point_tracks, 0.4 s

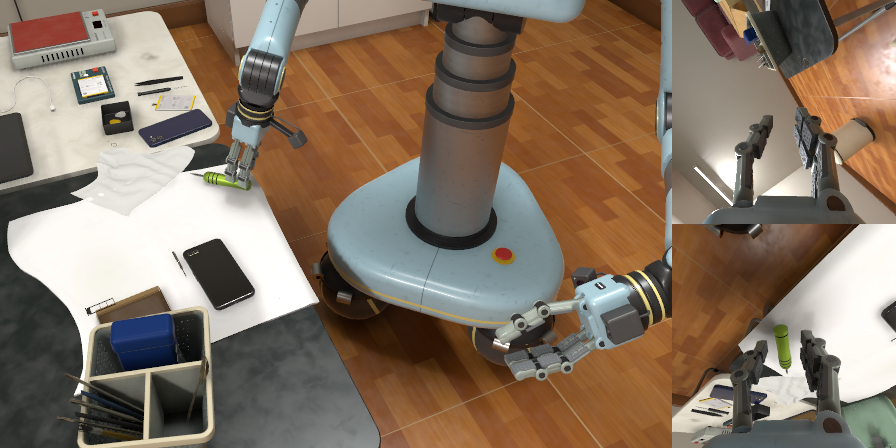R -180 -101 1282, -23 68 69, -34 61 -71, 44. L 205 148 772, -92 39 7, 39 88 25, 30. Camera 852, 0 -73 -69
0: (251.5, 122.8, 1.198)
1: (249.6, 162.2, 1.304)
2: (235.1, 180.5, 1.259)
10: (606.9, 310.7, 0.764)
11: (516.9, 367.3, 0.778)
12: (502.9, 331.4, 0.766)

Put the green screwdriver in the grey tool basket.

0: (250.0, 123.9, 1.203)
1: (247.6, 160.7, 1.312)
2: (234.6, 180.4, 1.268)
10: (606.5, 310.7, 0.764)
11: (516.7, 367.4, 0.778)
12: (502.6, 331.6, 0.766)
